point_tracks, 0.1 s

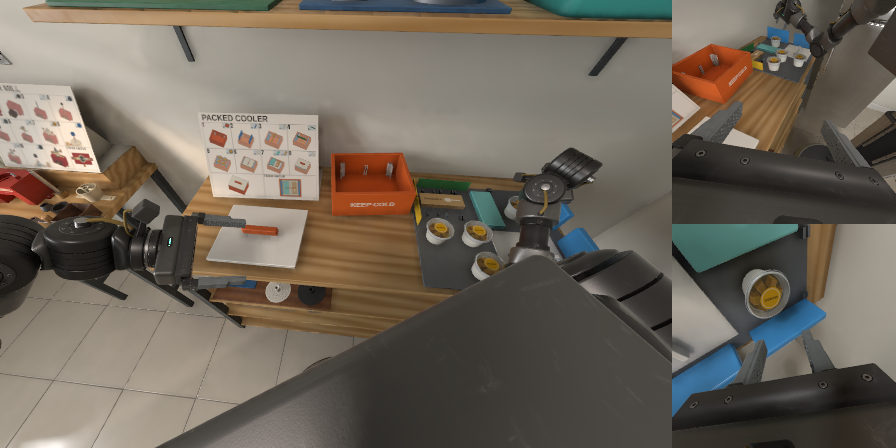R 656 -96 694, 53 16 84, 3 -99 17, 50. L -188 50 433, 87 7 48, 20 85 -49, 110. Base. Camera 644, 0 -61 -79
0: (558.5, 179.6, 0.594)
1: (548.0, 203.0, 0.688)
2: (545.1, 181.2, 0.700)
10: (160.4, 247.5, 0.375)
11: (237.4, 281.7, 0.401)
12: (238.3, 220.5, 0.465)
base: (0.000, 0.000, 0.000)

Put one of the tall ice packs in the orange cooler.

0: (565.6, 177.8, 0.591)
1: (548.9, 201.6, 0.691)
2: (550.3, 181.4, 0.698)
10: (160.4, 247.6, 0.375)
11: (237.4, 281.8, 0.401)
12: (238.4, 220.5, 0.465)
